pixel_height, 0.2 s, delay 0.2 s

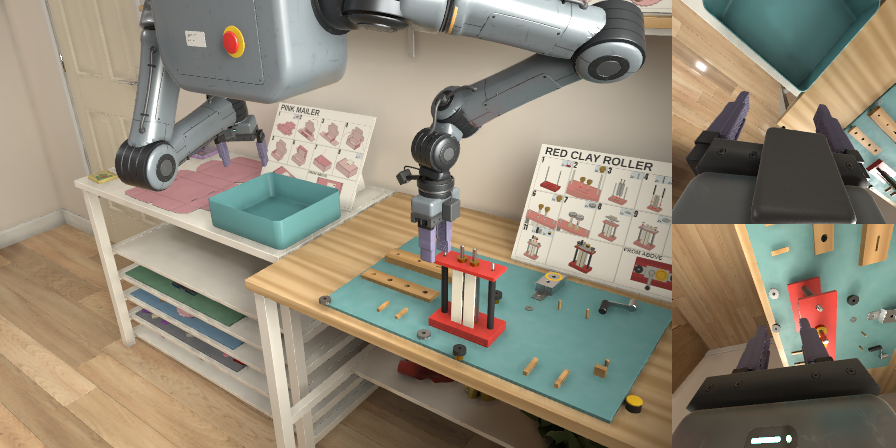R 156 577 1067, 0 100 0, 68 0 73, 43. L -273 517 1512, 6 97 25, 98 -1 -19, 94. Base. Camera 783, -3 43 90, 100 7 0

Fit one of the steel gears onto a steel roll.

R423294111500494501501 L244159267 B500500500
